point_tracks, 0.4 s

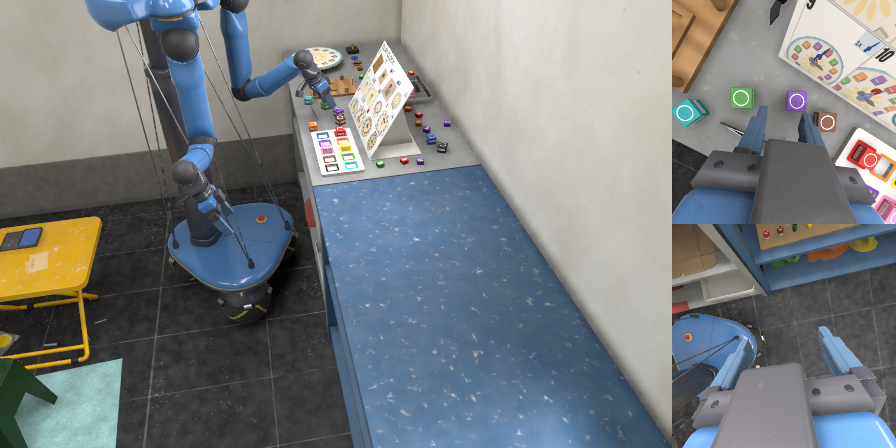R -343 -8 1785, 47 64 61, 14 62 -77, 94. L -28 -486 2240, 41 55 73, 51 53 -68, 46. Base. Camera 1884, -4 -77 -63
0: (204.2, 195.2, 1.712)
1: (227.4, 209.7, 1.829)
2: (227.1, 232.0, 1.741)
10: (314.7, 79.3, 2.153)
11: (332.0, 104.5, 2.218)
12: (323.8, 98.3, 2.262)
base: (0.000, 0.000, 0.000)

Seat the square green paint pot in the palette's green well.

0: (204.2, 195.1, 1.712)
1: (227.4, 209.6, 1.829)
2: (227.1, 231.8, 1.741)
10: (312.3, 74.9, 2.201)
11: (329.2, 98.4, 2.275)
12: (319.2, 93.1, 2.315)
